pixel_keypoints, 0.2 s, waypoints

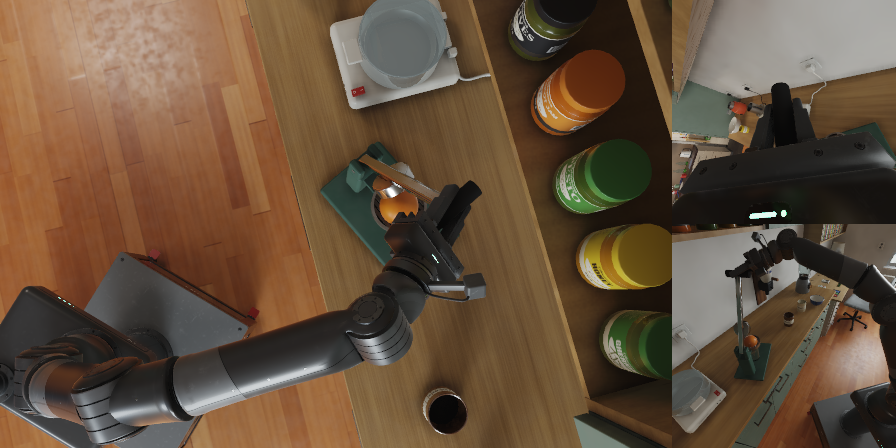R 167 -31 903, 51 -72 47, 56 70 45, 26. Camera 1383, 1 -10 -100

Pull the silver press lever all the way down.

R602608541633501538638514528
